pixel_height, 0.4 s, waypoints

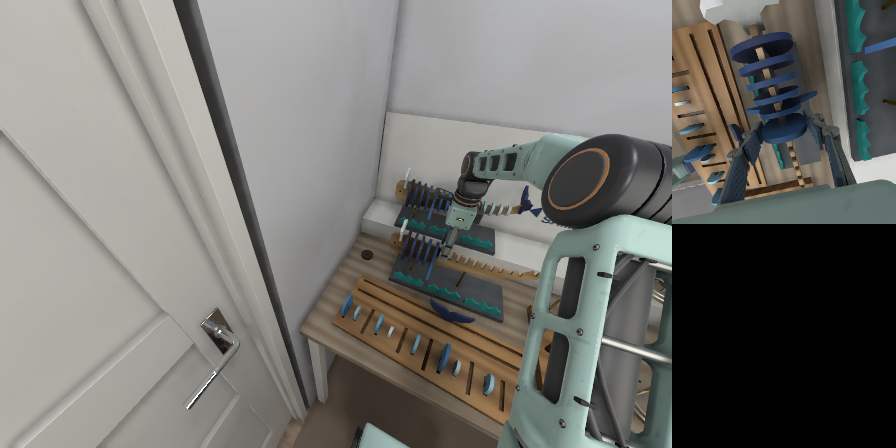R 344 533 515, 0 100 1, 45 -1 89, 68. Base. Camera 698, 0 64 77, 100 0 0

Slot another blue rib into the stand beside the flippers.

R441254133500500500492 B500500500
